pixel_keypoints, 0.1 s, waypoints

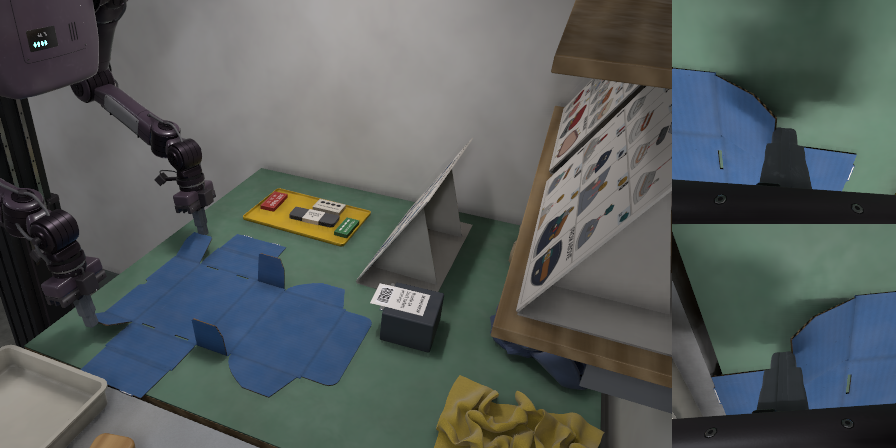R -503 197 1161, 13 88 45, 40 -46 79, 0. L -347 17 1480, 12 90 42, 38 -43 82, 0. Base. Camera 823, 4 -86 -50

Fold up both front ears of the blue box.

R254531529268610524276600528 L341445459356506464350514459 B500500500
